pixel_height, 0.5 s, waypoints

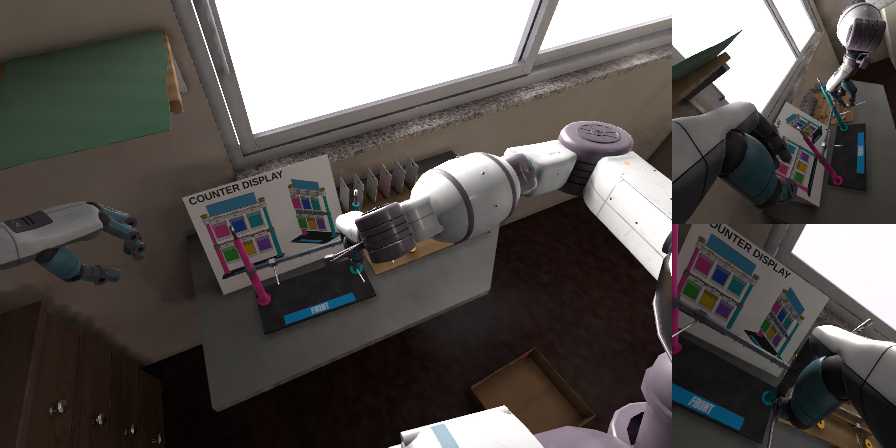R 7 663 452, 1 100 1, -29 -1 96, 1, tips 21 41 153, 24 70 156, 9 55 80. L -375 446 305, 10 98 18, -54 20 -82, 24, tips 21 -35 153, 30 -80 155, 6 -80 155. Base. Camera 865, -4 77 64, 100 5 0

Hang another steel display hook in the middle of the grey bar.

R309245206499500500499t500506499i501492498m500500500 L121260419500500500501t500500500i500500500m500500500 B500500500
